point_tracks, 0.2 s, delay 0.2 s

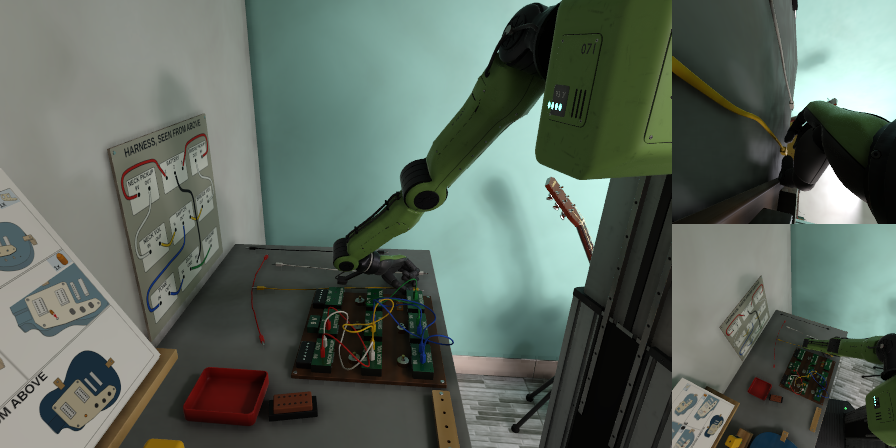R 213 178 1155, 71 69 -13, 53 -41 74, 9, tips 10 30 105, 18 66 108, 7 43 74, -10 40 66. Base. Camera 1412, -2 -92 -38
0: (381.7, 258.0, 1.171)
1: (412.1, 292.0, 1.144)
2: (416.4, 286.4, 1.166)
3: (0.010, 0.030, 0.105)
4: (0.018, 0.066, 0.108)
5: (0.007, 0.043, 0.074)
6: (-0.010, 0.040, 0.066)
base: (0.000, 0.000, 0.000)

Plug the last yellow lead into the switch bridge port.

0: (381.6, 259.1, 1.171)
1: (411.5, 293.6, 1.144)
2: (416.1, 287.4, 1.168)
3: (0.023, 0.027, 0.107)
5: (0.007, 0.043, 0.073)
6: (-0.010, 0.040, 0.065)
